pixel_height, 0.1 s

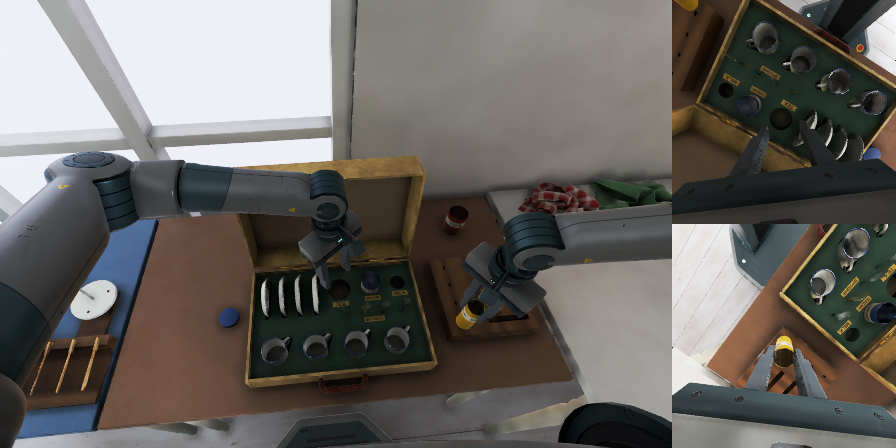R 295 655 267, 1 100 0, -60 0 80, 34. L -2 669 359, 6 100 -5, -72 1 -69, 56. Base. Head -5 53. Camera 802, 0 80 60, 100 0 0

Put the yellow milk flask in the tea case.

R442285154500476500490 L302277142494459494500 B500500500
